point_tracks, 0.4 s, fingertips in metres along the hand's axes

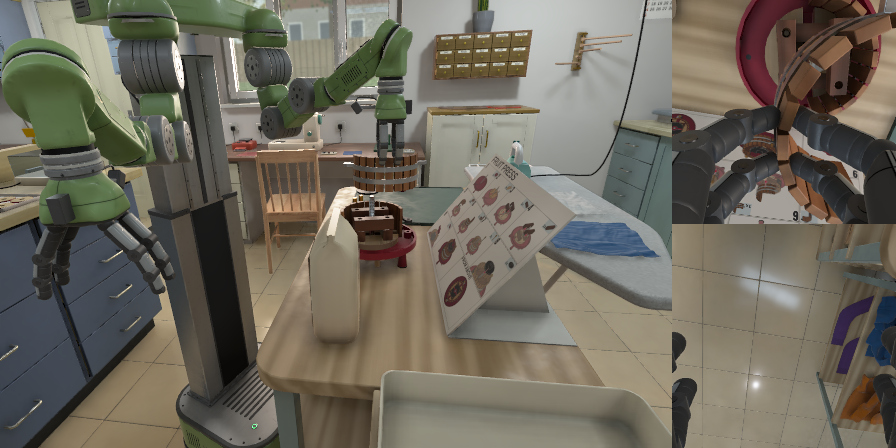R -313 78 504, 3 93 37, 100 -4 3, 126, tips 18 -74 147, 18 74 147, -18 74 147, -18 -74 147. L 129 -157 887, 4 93 37, 0 -37 93, 4, tips 19 10 146, 18 -9 145, -18 -9 146, -18 10 146. Base. Camera 462, -3 -93 -37
0: (82.3, 195.9, 0.460)
1: (52.7, 282.2, 0.502)
2: (160.9, 277.0, 0.506)
3 thumb: (0.018, -0.074, 0.147)
4 index: (0.018, 0.074, 0.147)
5 middle: (-0.018, 0.074, 0.147)
6 ring: (-0.018, -0.074, 0.147)
10: (389.3, 106.1, 0.843)
11: (387.7, 157.1, 0.898)
12: (389.0, 159.1, 0.876)
13 thumb: (0.019, 0.010, 0.146)
14 index: (0.018, -0.009, 0.145)
15 middle: (-0.018, -0.009, 0.146)
16 ring: (-0.018, 0.010, 0.146)
base: (0.000, 0.000, 0.000)

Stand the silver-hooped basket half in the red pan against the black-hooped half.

0: (82.2, 195.7, 0.460)
1: (52.6, 282.1, 0.502)
2: (160.8, 276.9, 0.506)
10: (376.3, 139.3, 0.826)
11: (375.3, 189.4, 0.880)
12: (376.4, 191.8, 0.862)
13 thumb: (0.019, -0.007, 0.137)
14 index: (0.018, 0.013, 0.133)
15 middle: (-0.018, 0.015, 0.134)
16 ring: (-0.018, -0.015, 0.133)
